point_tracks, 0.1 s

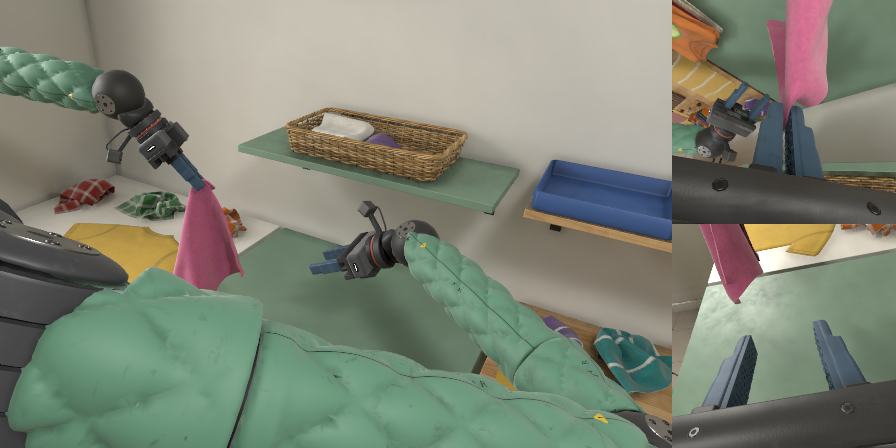R -26 76 1012, -82 19 54, 44 -42 80, 49. L -269 -81 970, 58 72 38, -6 -43 90, 5. Base. Camera 1558, 3 -89 -46
0: (372.7, 251.0, 0.946)
1: (314.2, 268.8, 0.984)
2: (329.7, 252.7, 1.039)
10: (153.2, 132.9, 0.925)
11: (198.5, 179.3, 0.981)
12: (196.1, 183.7, 0.959)
base: (0.000, 0.000, 0.000)

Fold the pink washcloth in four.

0: (372.0, 253.0, 0.950)
1: (312.7, 270.5, 0.983)
2: (327.0, 254.0, 1.039)
10: (156.2, 129.2, 0.934)
11: (199.3, 178.1, 0.980)
12: (196.1, 181.5, 0.962)
